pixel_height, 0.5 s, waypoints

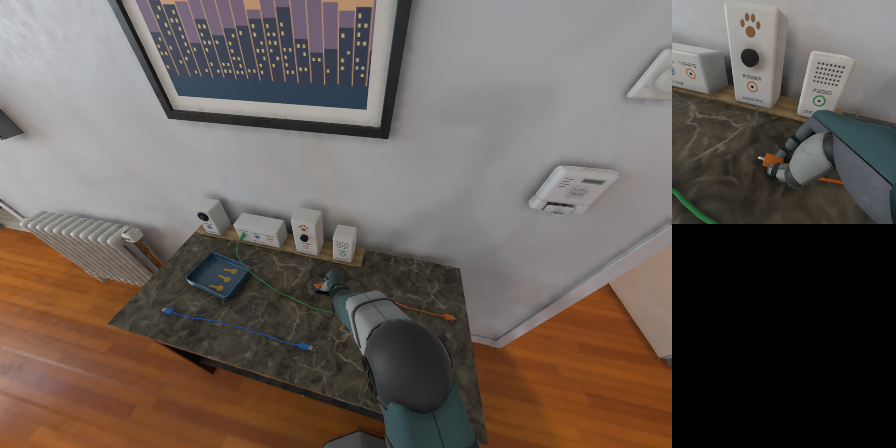R -51 755 428, -51 84 19, 35 0 94, 3, tips 16 33 124, 16 57 126, 7 44 65. Base. Head 75 45. Camera 769, 0 71 71, 100 0 0

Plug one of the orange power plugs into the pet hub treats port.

R321278067500500500498t500509498i501492497m500501498 B500500500
